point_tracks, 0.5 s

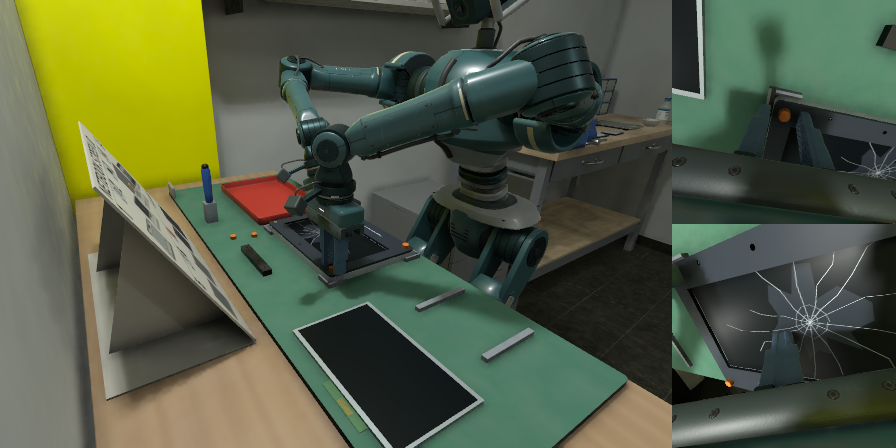R -4 10 836, 21 98 5, -50 7 86, 0. L -5 68 689, -2 91 42, -54 -36 76, 30. Base. Camera 392, 2 -91 -41
0: (321.3, 173.3, 0.831)
1: (335.4, 227.6, 0.828)
2: (330.8, 228.1, 0.845)
10: (333.3, 198.4, 0.639)
11: (325.0, 255.5, 0.708)
12: (340.1, 267.7, 0.670)
base: (0.000, 0.000, 0.000)

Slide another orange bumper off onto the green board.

0: (321.8, 176.5, 0.832)
1: (335.8, 230.8, 0.830)
2: (331.2, 231.2, 0.847)
10: (333.3, 199.9, 0.640)
11: (329.3, 260.4, 0.698)
12: (335.3, 265.3, 0.682)
